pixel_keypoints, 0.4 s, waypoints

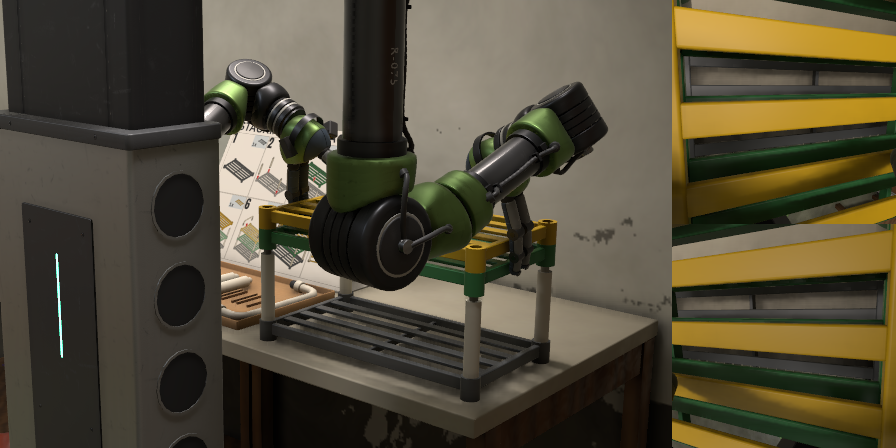R 195 16 1463, -18 80 57, 75 49 -44, 126, tips 0 -75 145, 12 74 146, -12 74 147. L -4 -22 1624, 40 91 10, 67 -21 -71, 126, tips 0 75 145, 12 -74 147, -12 -74 147. Base. Camera 541, 1 -97 -22

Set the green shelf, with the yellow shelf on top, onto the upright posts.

R660419502597489501676563504t500500500i500482505m500481505 L466380500529470501470501497t500500500i500516505m500517505 B500500500
